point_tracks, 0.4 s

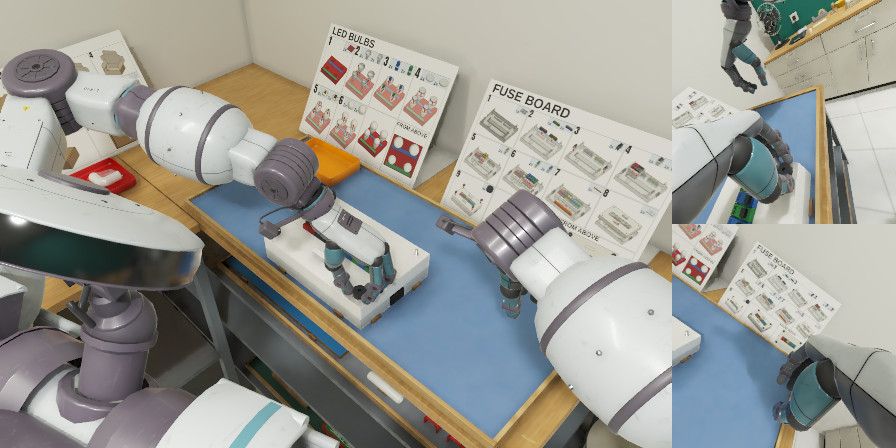R 289 115 865, 6 76 65, 69 -50 53, 29, tips 21 34 153, 34 82 154, 9 82 155. L 41 114 984, 6 75 66, -96 -14 25, 16, tips 22 -39 153, 34 -75 155, 9 -75 154. Camera 824, -6 -76 -65
0: (534.9, 239.8, 0.787)
1: (513.2, 306.2, 0.852)
2: (529.1, 288.3, 0.878)
3: (0.021, 0.034, 0.153)
4: (0.034, 0.082, 0.154)
5: (0.009, 0.082, 0.155)
10: (355.5, 237.6, 0.905)
11: (348.2, 285.8, 0.988)
12: (367.9, 289.2, 0.979)
13: (0.022, -0.039, 0.153)
14: (0.034, -0.075, 0.155)
15: (0.009, -0.075, 0.154)

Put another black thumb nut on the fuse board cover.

0: (566.2, 235.5, 0.830)
1: (550.6, 301.9, 0.890)
2: (551.2, 275.5, 0.931)
3: (0.021, 0.028, 0.153)
4: (0.034, 0.087, 0.154)
5: (0.009, 0.087, 0.155)
10: (355.5, 234.2, 0.902)
11: (347.0, 282.6, 0.986)
12: (368.8, 286.4, 0.976)
13: (0.022, -0.036, 0.153)
14: (0.033, -0.077, 0.155)
15: (0.009, -0.077, 0.154)
